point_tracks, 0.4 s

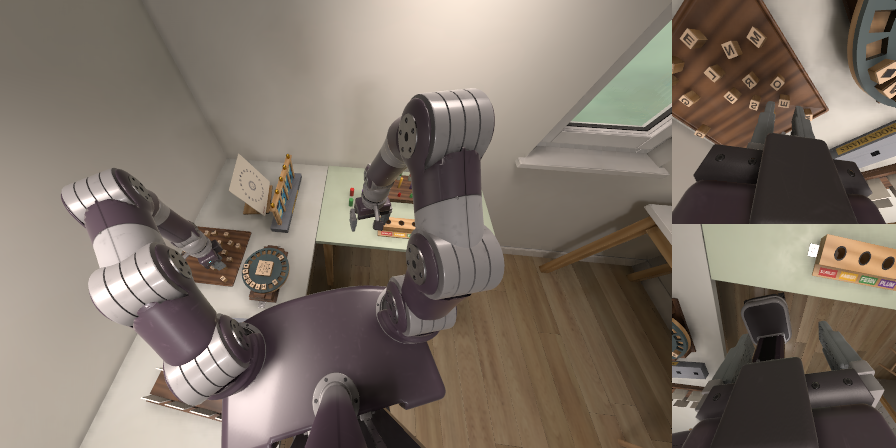R 106 -2 742, 0 52 86, 97 -20 12, 94. L -431 142 826, 0 51 86, 60 69 -41, 27. Base. Camera 1643, 0 -51 -86
0: (372.3, 200.5, 0.639)
1: (350.5, 225.7, 0.735)
2: (383.4, 218.9, 0.749)
10: (201.4, 248.0, 0.723)
11: (220.5, 266.5, 0.816)
12: (215.6, 256.8, 0.835)
base: (0.000, 0.000, 0.000)

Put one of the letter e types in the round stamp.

0: (372.3, 200.5, 0.639)
1: (350.5, 225.8, 0.735)
2: (383.4, 219.0, 0.749)
10: (205.3, 251.0, 0.744)
11: (223.4, 268.7, 0.838)
12: (218.6, 259.2, 0.857)
base: (0.000, 0.000, -0.001)
